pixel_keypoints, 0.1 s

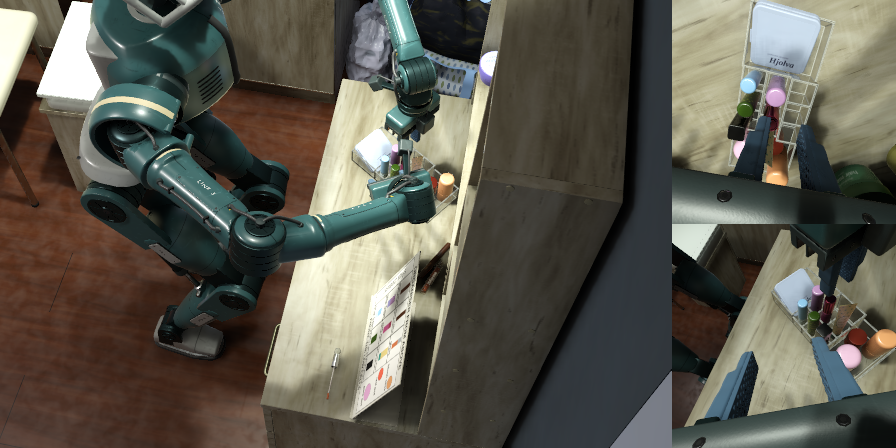R 101 -84 1862, -19 -22 96, 95 -28 12, 52. L 150 -171 1974, 0 51 86, 71 -60 36, 26. Base. Camera 1722, 1 -52 -86

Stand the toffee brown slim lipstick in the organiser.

R565448505527443506581446507 L580295508582340508567358508 B500500500
